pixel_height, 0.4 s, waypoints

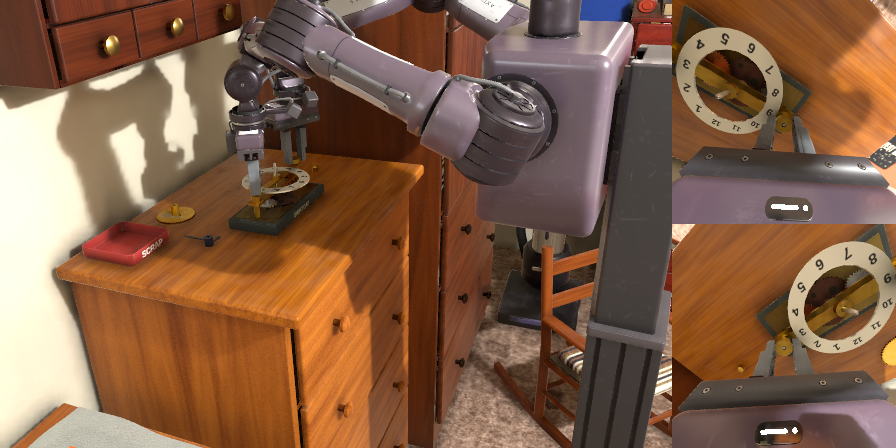R -111 483 1353, 0 100 0, -80 0 -60, 23. L -178 483 1190, 1 100 0, 9 0 -100, 23. Base. Camera 574, -2 43 90, 100 4 0

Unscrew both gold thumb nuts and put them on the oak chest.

R294155091500403500487 L253185091499402501487 B500500500
